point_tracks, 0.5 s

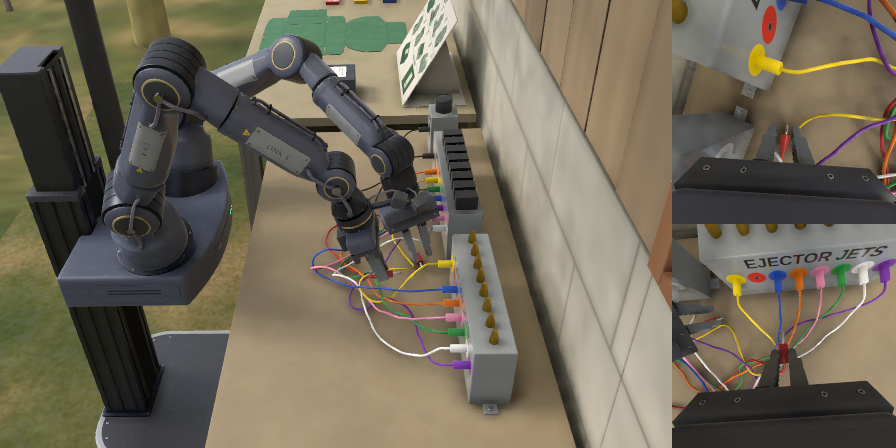R 85 87 1270, 38 75 54, -3 59 -81, 12. L 179 59 1432, 31 87 39, -93 36 -7, 20. Base. Camera 1741, -4 -81 -59
0: (357.1, 221.4, 1.206)
1: (380.4, 264.3, 1.283)
2: (380.9, 275.5, 1.257)
10: (404.7, 201.1, 1.385)
11: (411.1, 254.7, 1.431)
12: (428.6, 247.8, 1.433)
base: (0.000, 0.000, 0.000)

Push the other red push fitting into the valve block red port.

0: (356.9, 221.3, 1.206)
1: (380.3, 266.4, 1.278)
2: (380.6, 273.3, 1.262)
10: (404.2, 203.4, 1.391)
11: (410.5, 256.7, 1.437)
12: (428.0, 249.9, 1.440)
